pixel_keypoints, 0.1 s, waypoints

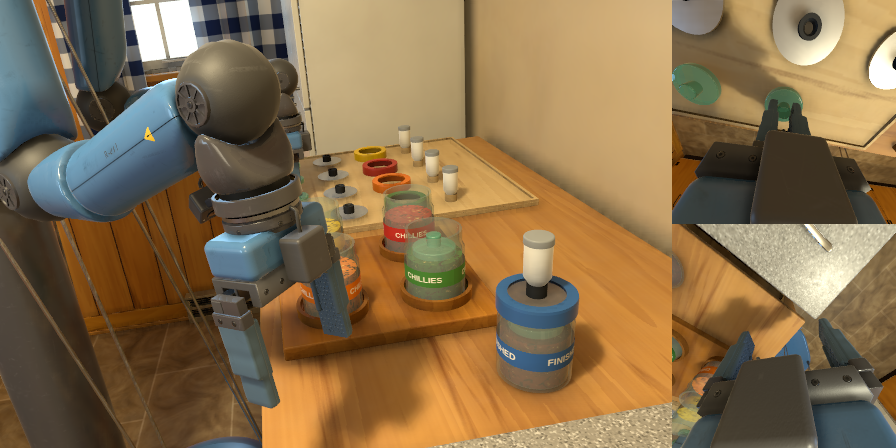R -30 111 475, 22 93 31, -57 38 -73, 94. L -87 -73 1147, 10 92 39, 21 36 -91, 18. Base. Camera 410, -10 -91 -39

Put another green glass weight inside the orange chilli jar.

R430498500501641500421751499 L448346482458436487455430480 B500500500
